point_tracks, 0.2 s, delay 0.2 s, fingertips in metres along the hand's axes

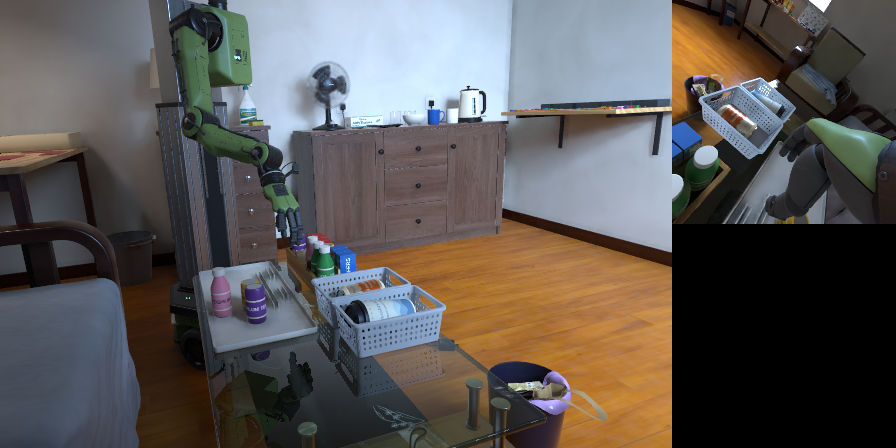R -120 33 1156, 1 97 26, 46 23 -86, 58, tips 15 10 124, 24 83 125, 6 83 125, -10 40 66. Base. Camera 903, -4 -97 -24
0: (286.4, 190.0, 1.125)
1: (282.7, 232.3, 1.189)
2: (293.9, 240.0, 1.122)
3 thumb: (0.015, 0.010, 0.124)
4 index: (0.024, 0.083, 0.125)
5 middle: (0.006, 0.083, 0.125)
6 ring: (-0.010, 0.040, 0.066)
base: (0.000, 0.000, 0.000)

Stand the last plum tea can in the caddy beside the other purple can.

0: (259.2, 190.6, 1.047)
1: (263.2, 235.9, 1.114)
2: (264.7, 244.7, 1.040)
5 middle: (0.006, 0.084, 0.125)
base: (0.000, 0.000, -0.001)
